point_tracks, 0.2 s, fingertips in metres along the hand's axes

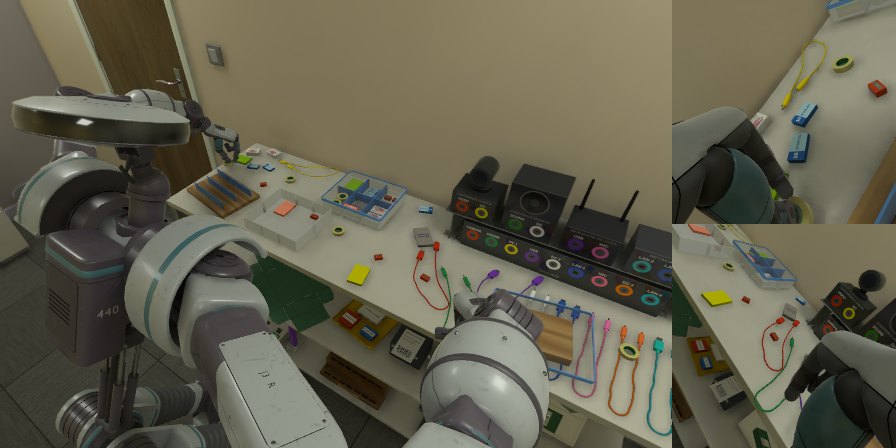R 275 250 887, 6 76 65, 9 -65 75, 46, tips 21 13 153, 21 103 154, 8 55 93. L -447 -278 1741, 5 76 65, -95 24 -20, 0, tips 22 -45 153, 25 -70 155, 8 -54 86. Base. Camera 943, -5 -76 -65
0: (470.0, 303.5, 0.809)
1: (463.5, 351.7, 0.862)
2: (459.3, 325.5, 0.911)
3 thumb: (0.021, 0.013, 0.153)
4 index: (0.021, 0.103, 0.154)
5 middle: (0.008, 0.055, 0.093)
10: (223.9, 132.4, 1.663)
11: (228.0, 158.3, 1.739)
12: (232.7, 157.3, 1.743)
13 thumb: (0.022, -0.045, 0.153)
14 index: (0.025, -0.070, 0.155)
15 middle: (0.008, -0.054, 0.086)
base: (0.000, 0.000, 0.000)

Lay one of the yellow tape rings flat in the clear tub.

0: (469.9, 303.8, 0.809)
1: (463.4, 351.9, 0.862)
2: (459.2, 325.8, 0.911)
3 thumb: (0.021, 0.012, 0.153)
5 middle: (0.009, 0.055, 0.093)
10: (222.8, 126.1, 1.634)
11: (227.0, 152.7, 1.710)
12: (231.8, 151.8, 1.714)
13 thumb: (0.022, -0.049, 0.152)
14 index: (0.025, -0.067, 0.154)
